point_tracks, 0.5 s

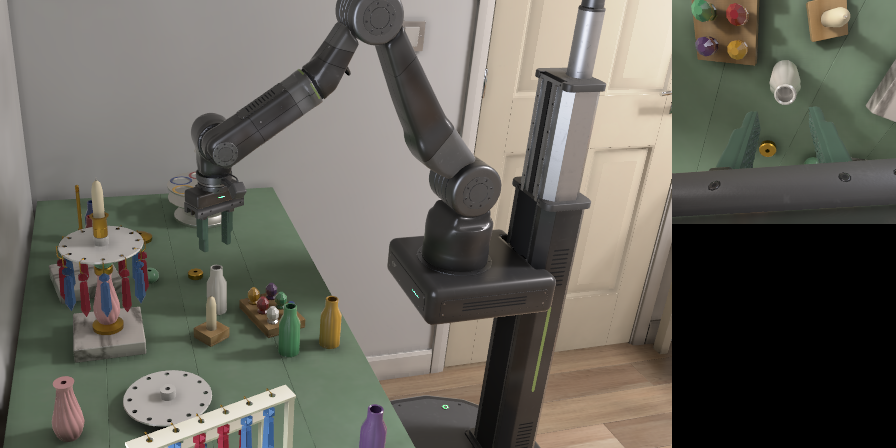R -244 35 1546, -6 90 43, -72 26 -64, 44. Base. Camera 867, 6 -90 -43
0: (213.3, 185.6, 1.494)
1: (227.0, 236.0, 1.567)
2: (200.8, 244.8, 1.526)
base: (0.000, 0.000, 0.000)

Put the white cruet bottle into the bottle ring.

0: (213.7, 192.9, 1.493)
1: (227.1, 243.1, 1.565)
2: (201.2, 252.2, 1.523)
